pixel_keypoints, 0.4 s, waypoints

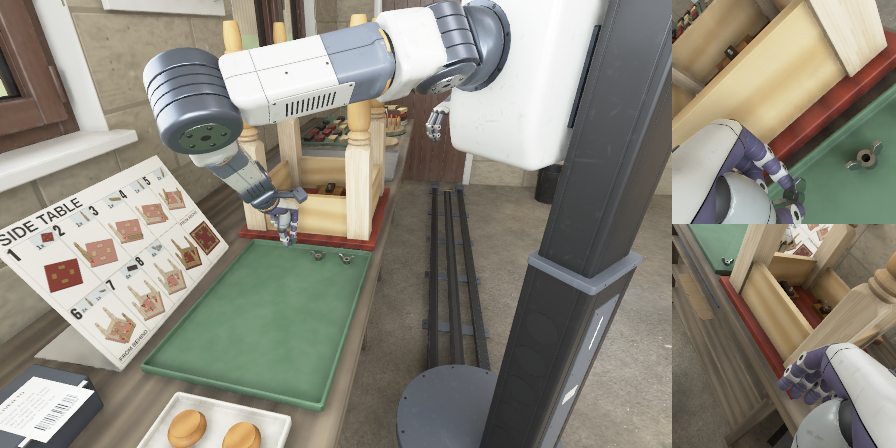R 367 -290 1184, 4 94 34, -93 16 -33, 60, tips 15 9 124, 21 84 125, 4 85 126, -13 85 122, -28 87 109. L -120 38 920, 3 88 47, -34 45 -82, 4, tips 15 -32 124, 16 -59 125, 6 -44 68, -9 -40 60, -21 -40 54. Base. Camera 1284, -3 -88 -47

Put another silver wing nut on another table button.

R611311500620367502598370499t500500500i500500500m500500500r500501500l500500500 L447456498452522502454517495t501488497i501511496m500500496r500499498l500499498 B500500500
